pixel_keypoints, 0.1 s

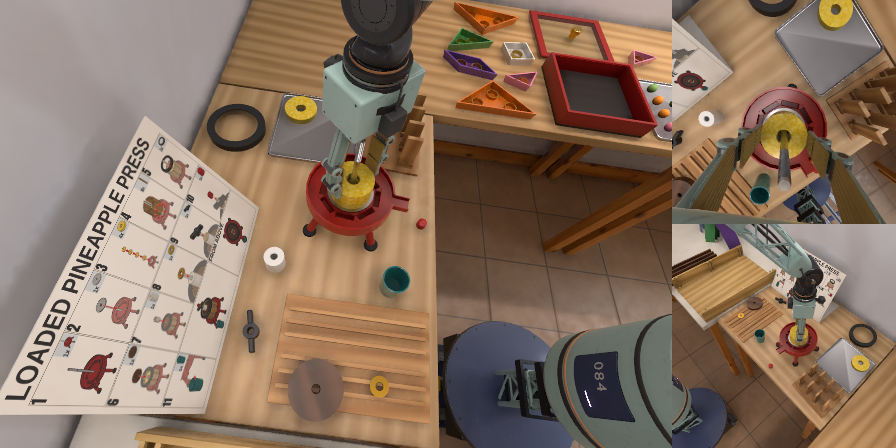R 37 -97 643, -7 45 89, 79 -52 33, 85. Base. Camera 680, 8 -44 -89

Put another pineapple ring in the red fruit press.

R526362499494448496539405503 B500500500
